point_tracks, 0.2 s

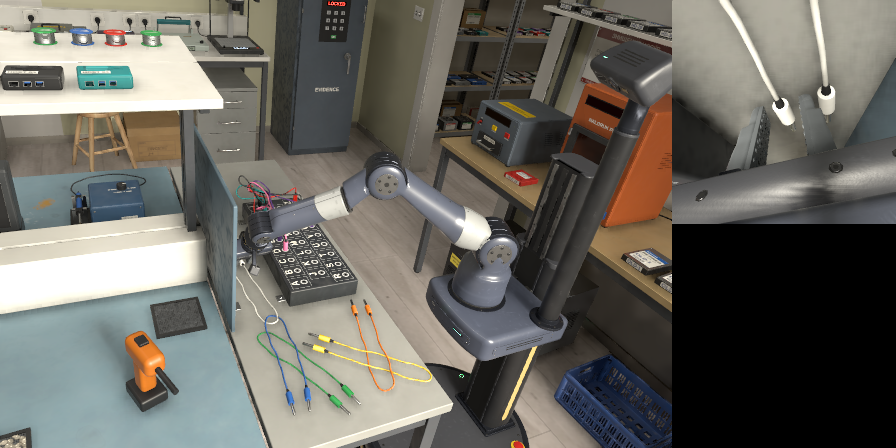R -274 106 1515, -38 44 82, -86 17 -49, 30. Base. Camera 924, 12 -85 -52
0: (251.1, 242.7, 1.417)
1: (248.8, 257.7, 1.527)
2: (232.7, 261.2, 1.503)
base: (0.000, 0.000, 0.000)

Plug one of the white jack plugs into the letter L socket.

0: (250.8, 243.0, 1.417)
1: (248.5, 258.0, 1.527)
2: (232.4, 261.5, 1.503)
